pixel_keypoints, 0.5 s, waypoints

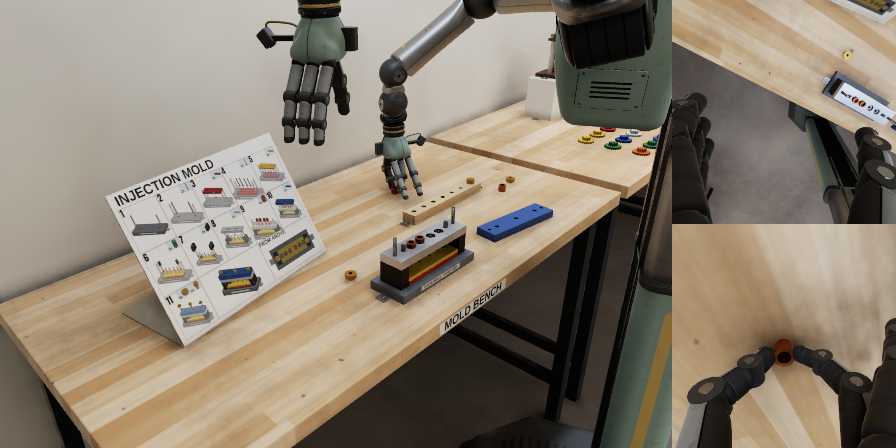R 166 -109 1613, 6 91 40, 44 34 -83, 14, tips 0 -16 145, 23 90 139, 0 15 147, -23 91 139. L -17 -158 859, 4 89 45, 38 -43 82, 126, tips 0 76 145, 23 -74 147, 0 -74 147, -23 -74 147. Base. Camera 655, -4 -89 -45

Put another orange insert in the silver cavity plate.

R557354486555415483560418490t500508497i500498502m500487495r500499501 L484217500 B500500500
